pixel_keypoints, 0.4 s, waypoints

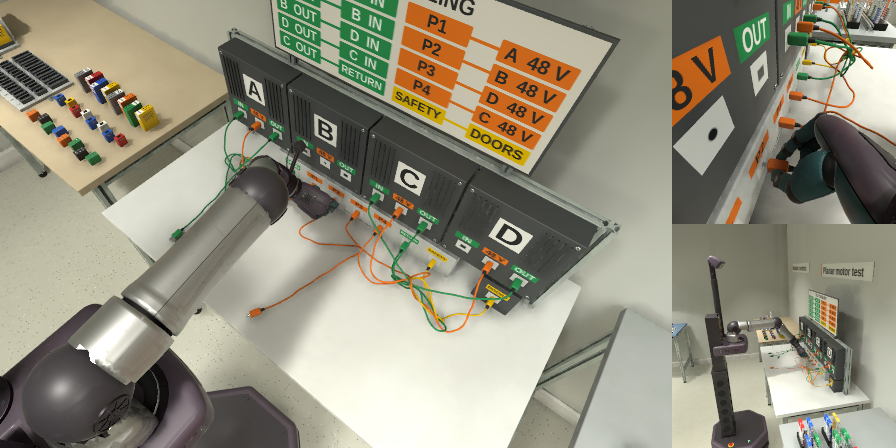R -15 -61 1141, 35 10 93, 76 55 -34, 2, tips 15 35 123, 17 59 126, 7 45 63, -10 43 56, -22 42 51. Base. Camera 1760, 3 -56 -83

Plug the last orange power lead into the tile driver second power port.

R478452504493462502497465505t505528488i505470485m500500500r500500500l500500500 B500500500
